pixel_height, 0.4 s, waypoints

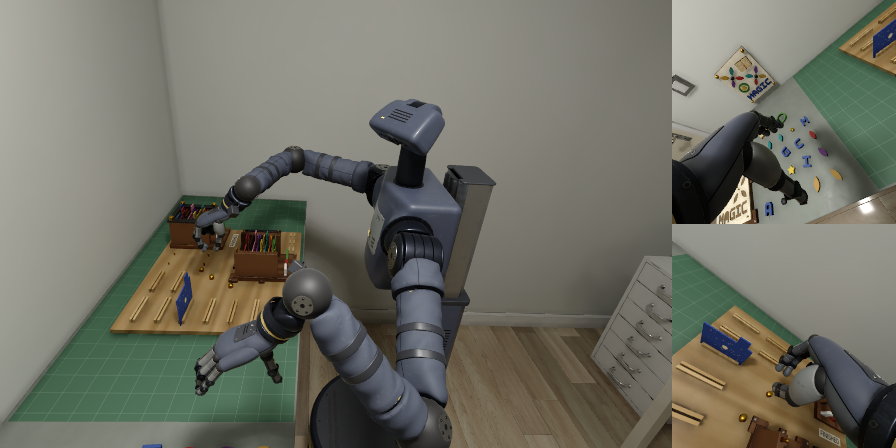R -334 606 956, -6 100 0, -100 -6 -4, 15, tips 15 32 125, 23 62 126, 6 62 125, -10 40 66, -21 39 59. L -121 538 442, 0 100 0, 100 0 4, 96, tips 15 12 123, 21 -106 124, 4 -106 125, -13 -107 122, -28 -104 102. Base. Camera 784, 3 46 89, 100 -7 0

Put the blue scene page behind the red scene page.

R185264162500499498500t500500500i500500500m500500500r500500500l500500500 L241376246500500500500 B500500500
